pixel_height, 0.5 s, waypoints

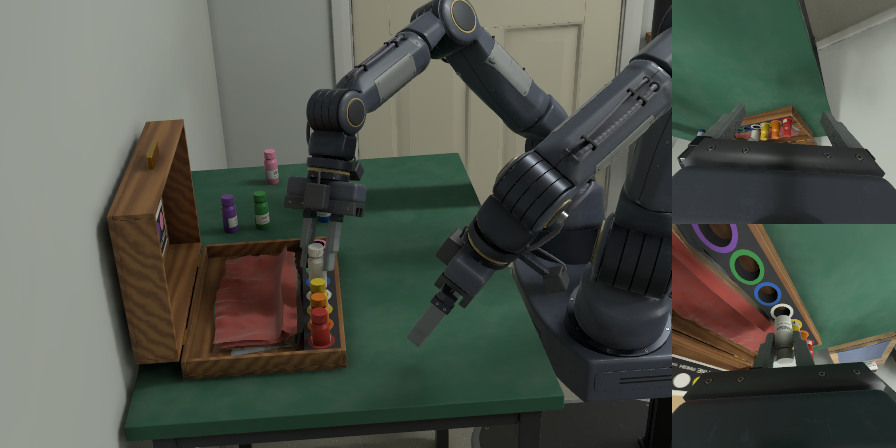R -64 647 1140, -18 88 -44, 93 0 -37, 25. L 96 625 956, -46 85 25, -48 0 -87, 110. Base. Camera 734, -3 46 89, 100 6 0

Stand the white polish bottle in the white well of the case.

R316266078500500500496 L437310110500500500500 B500501501
